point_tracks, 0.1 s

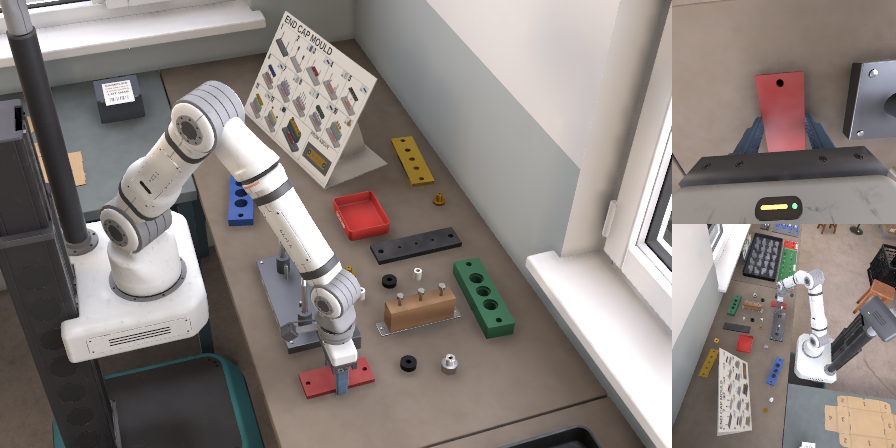R 0 289 1607, 0 76 65, -31 -62 72, 58. Base. Camera 2015, 0 -76 -65
0: (334.9, 331.8, 1.529)
1: (341.4, 389.5, 1.579)
2: (328.9, 359.0, 1.635)
base: (0.000, 0.000, 0.000)

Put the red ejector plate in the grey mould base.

0: (334.9, 331.5, 1.529)
1: (340.6, 387.1, 1.582)
2: (329.7, 360.7, 1.631)
